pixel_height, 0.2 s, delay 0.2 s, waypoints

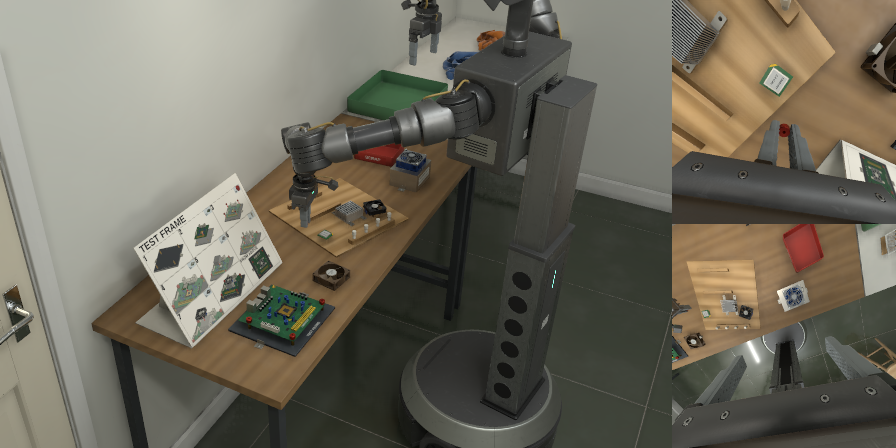R 271 910 2244, 0 100 0, 60 0 80, 110. L -83 1324 1953, 0 100 0, -29 0 -96, 14. Base. Camera 1400, 0 56 83, 100 -1 0

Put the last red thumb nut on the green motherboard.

R423054489 L289245076499473500494
